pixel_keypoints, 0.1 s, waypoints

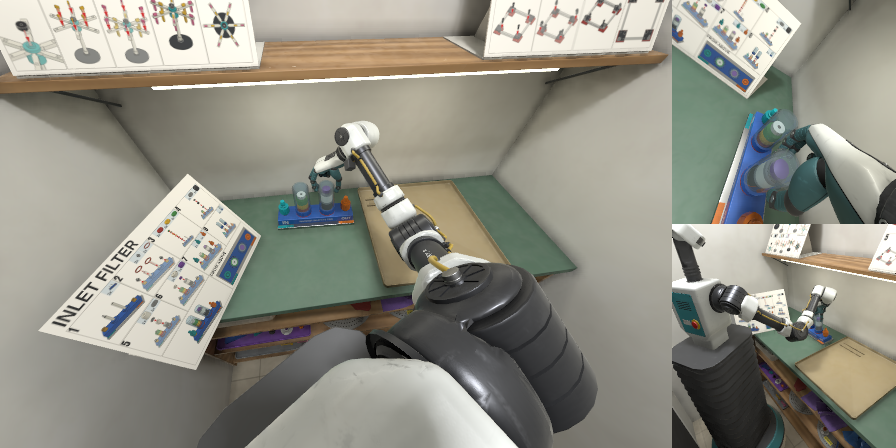R -33 -124 770, -1 63 78, -98 -16 12, 53, tips 15 12 124, 24 81 126, 6 80 126, -10 40 66, -21 39 59. Base. Head -38 50. Camera 669, 1 -63 -78

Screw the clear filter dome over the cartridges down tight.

R489400500497446501482444499t502521497i499489498m500490497r500500497l500500498 B500500500 E501500
